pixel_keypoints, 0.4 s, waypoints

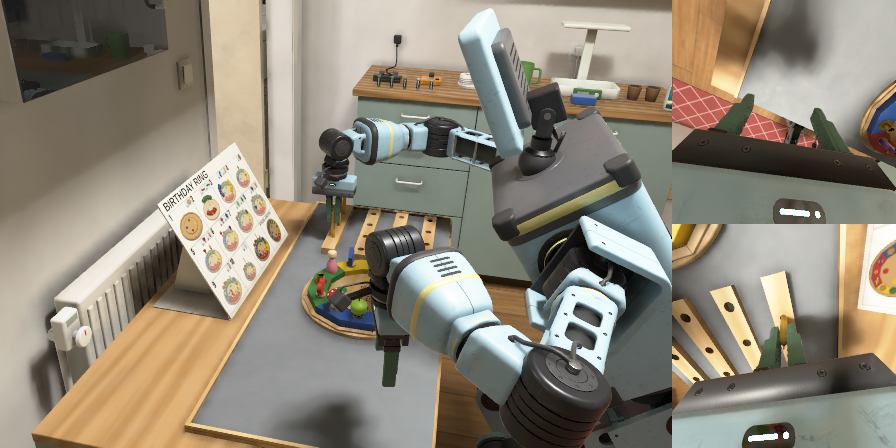R -7 -17 1573, -3 90 44, -98 -12 18, 10. L 82 226 958, -3 90 44, -5 -45 89, 80. Base. Camera 781, 3 -89 -45

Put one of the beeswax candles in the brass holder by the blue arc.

R499394467501459469493458468 L554611500 B500500500
